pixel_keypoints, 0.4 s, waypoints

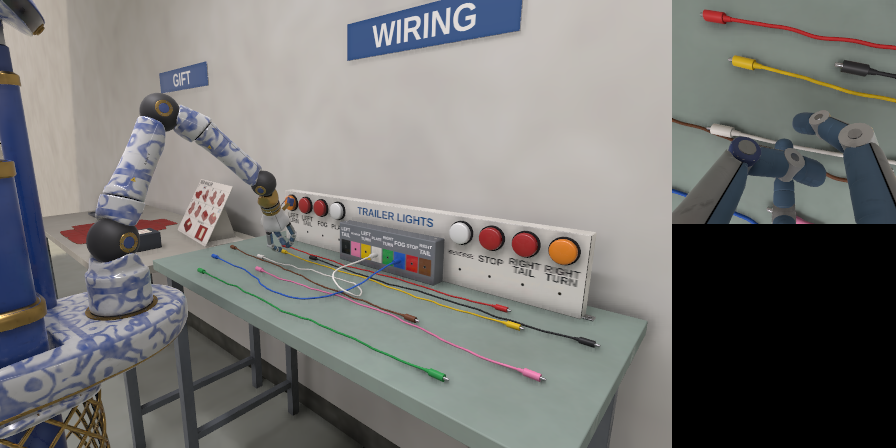R -179 68 1354, 13 74 66, 49 53 -69, 24, tips 0 26 111, 15 9 146, -15 9 147. Base. Camera 426, -1 -98 -22

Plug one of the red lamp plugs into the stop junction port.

R437481512446508521445527517t500500499i500500500m500500500 B500500500
